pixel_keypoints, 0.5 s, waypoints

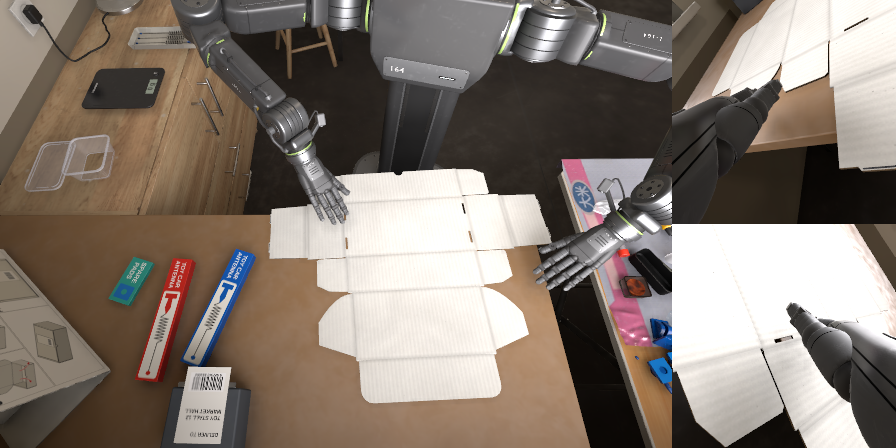R -32 -73 831, 0 37 93, 60 75 -30, 24, tips 46 87 62, 22 119 83, 3 129 86, -15 122 81, -33 104 71. L 478 74 752, -5 46 89, 83 -47 29, 23, tips 46 -87 63, 22 -120 81, 3 -125 91, -15 -122 81, -34 -104 70. Base. Camera 1560, -3 -46 -89

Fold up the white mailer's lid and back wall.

R508377551501418538514428544t500500500i500502497m500500500r500501499l500501499 L778569485736598482720609474t500500500i500500500m500496495r500499499l500500501 B500500500
